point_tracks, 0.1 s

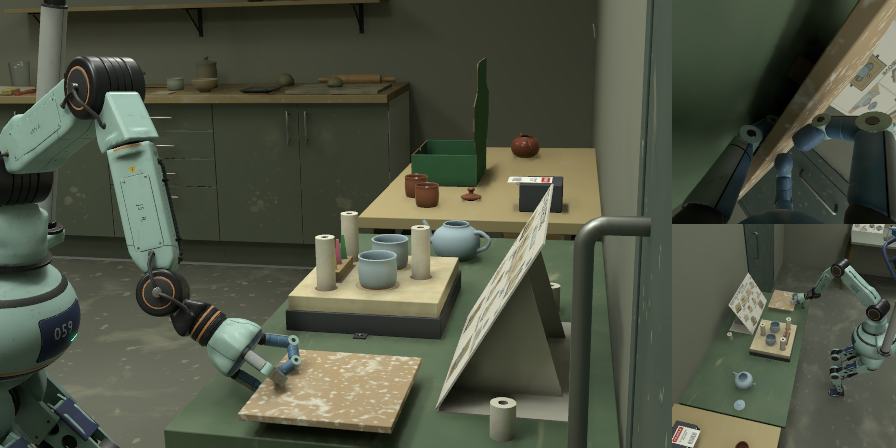R -62 253 1414, 81 58 -7, 53 -78 -33, 9, tips 0 0 146, 16 9 108, -17 9 108. Base. Camera 1362, -3 -97 -24
0: (230.8, 342.5, 1.423)
1: (289.1, 395.9, 1.419)
2: (299.0, 382.1, 1.409)
3: (0.000, 0.000, 0.146)
4: (0.016, 0.009, 0.108)
5: (-0.017, 0.009, 0.108)
base: (0.000, 0.000, 0.000)

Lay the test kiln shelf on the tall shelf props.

0: (229.1, 343.5, 1.424)
1: (288.8, 395.3, 1.419)
2: (298.3, 380.8, 1.409)
4: (0.016, 0.009, 0.109)
5: (-0.017, 0.009, 0.109)
